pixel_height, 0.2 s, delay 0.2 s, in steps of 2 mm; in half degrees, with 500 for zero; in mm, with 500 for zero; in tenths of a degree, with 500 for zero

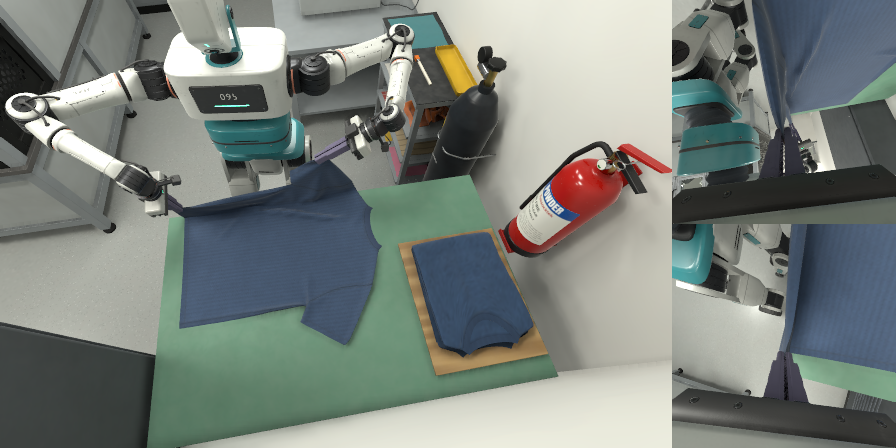R -561 939 567, -4 97 24, 15 24 -96, 2. L -68 812 672, -85 50 -14, 15 -3 -99, 4. Base. Camera 1823, -2 88 47, 100 2 0

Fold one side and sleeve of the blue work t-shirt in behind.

R177208442503500500499 L319161505505499501501 B500500500
